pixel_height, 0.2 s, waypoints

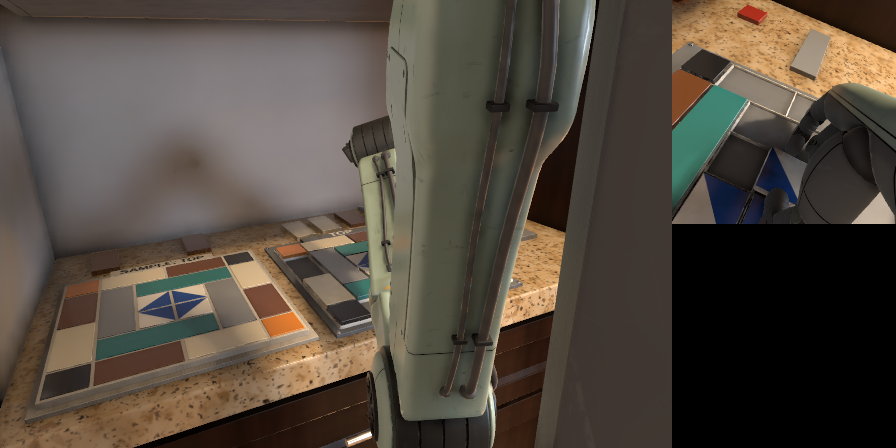R 108 324 730, -24 95 22, 90 13 41, 26, tips 22 25 130, 23 85 131, 8 54 76, -14 52 68. Base. Camera 341, -1 32 95, 100 3 0

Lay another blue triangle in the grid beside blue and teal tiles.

R401262015500500500485t501512496i502488496m500500500r500500500
